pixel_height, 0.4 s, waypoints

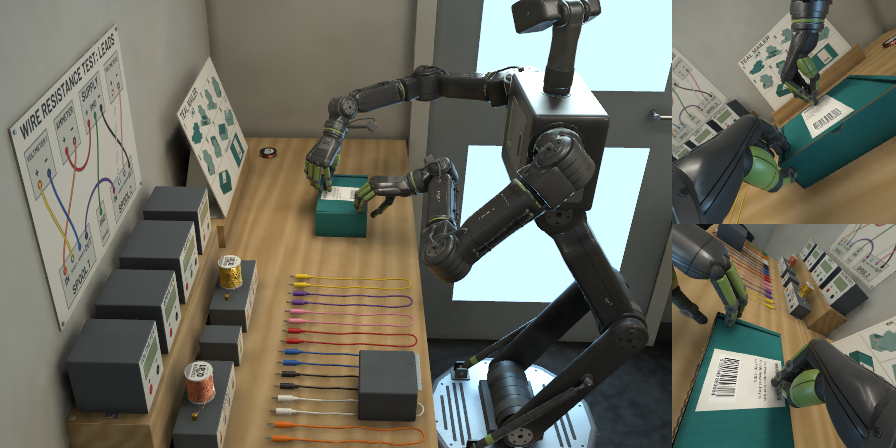R -27 964 1753, -5 99 -9, -48 -10 -87, 0, tips 14 47 121, 24 43 123, 4 49 124, -13 51 122, -27 53 109. L 83 973 1650, -48 88 2, 87 48 -7, 26, tips 15 -26 125, 21 -67 126, 4 -68 126, -12 -68 121, -27 -70 109. Base. Camera 1051, 0 53 85, 100 0 0

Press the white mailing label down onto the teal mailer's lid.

R333188082500500499500t504521490i496495496m501494497r500500499l500501500 L367211069500500497498t500500500m500504500r500501500l500500500 B500500500
